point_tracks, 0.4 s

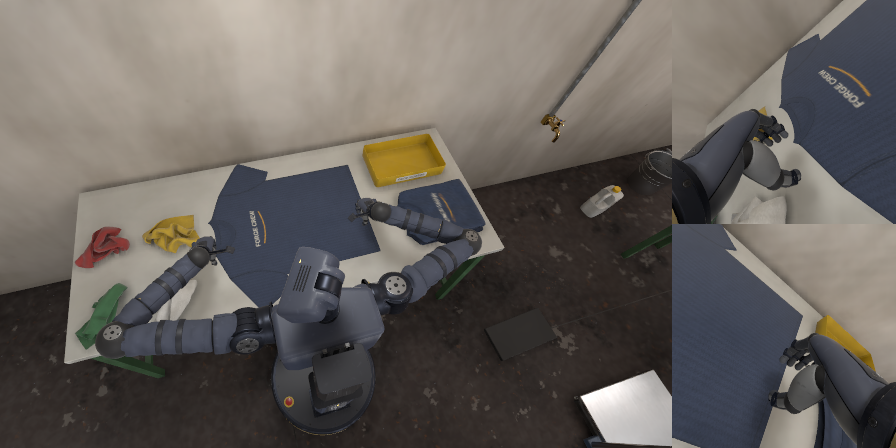R 108 -30 1459, -5 50 87, -28 -84 47, 48, tips 15 16 124, 21 77 125, 4 80 125, -12 80 122, -28 82 109. L -470 118 1343, -5 50 86, 28 84 -47, 53, tips 15 -12 125, 21 -80 126, 4 -80 126, -12 -80 122, -27 -83 111. Base. Camera 2170, 5 -50 -87
0: (364.2, 200.0, 1.355)
1: (363.3, 222.7, 1.443)
2: (358.2, 209.3, 1.475)
3: (0.015, 0.016, 0.124)
4: (0.021, 0.077, 0.125)
5: (0.004, 0.080, 0.125)
6: (-0.012, 0.080, 0.122)
7: (-0.028, 0.082, 0.109)
10: (204.4, 239.2, 1.239)
11: (213.9, 262.1, 1.325)
12: (211.8, 245.4, 1.360)
13: (0.015, -0.012, 0.125)
14: (0.021, -0.080, 0.126)
15: (0.004, -0.080, 0.126)
16: (-0.012, -0.080, 0.122)
17: (-0.027, -0.083, 0.111)
base: (0.000, 0.000, 0.000)

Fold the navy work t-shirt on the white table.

0: (370.1, 208.0, 1.415)
1: (369.0, 229.5, 1.503)
2: (363.8, 216.0, 1.535)
3: (0.015, 0.014, 0.124)
4: (0.021, 0.079, 0.125)
5: (0.004, 0.079, 0.125)
7: (-0.027, 0.082, 0.109)
10: (216.0, 243.4, 1.305)
11: (224.4, 264.4, 1.392)
12: (222.2, 249.1, 1.425)
13: (0.015, -0.014, 0.125)
14: (0.021, -0.080, 0.125)
15: (0.004, -0.079, 0.126)
17: (-0.027, -0.083, 0.110)
